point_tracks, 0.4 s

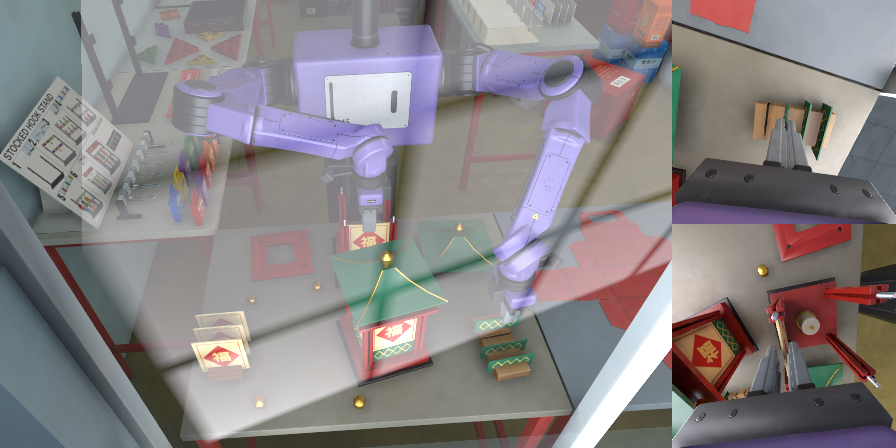R 73 -2 1127, 4 72 70, -5 -69 72, 16. L 364 193 1054, 14 70 70, 15 68 -72, 2. Base. Camera 971, -4 -72 -69
0: (368.1, 180.6, 1.044)
1: (368.4, 227.5, 1.115)
2: (366.8, 216.5, 1.140)
10: (513.8, 279.1, 0.970)
11: (509.8, 318.9, 1.046)
12: (505.7, 310.5, 1.062)
base: (0.000, 0.000, 0.000)

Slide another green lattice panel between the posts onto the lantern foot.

0: (347.2, 171.7, 0.990)
1: (348.9, 221.6, 1.061)
2: (347.9, 210.2, 1.086)
10: (480.8, 231.2, 0.966)
11: (477.3, 274.3, 1.043)
12: (477.9, 266.9, 1.056)
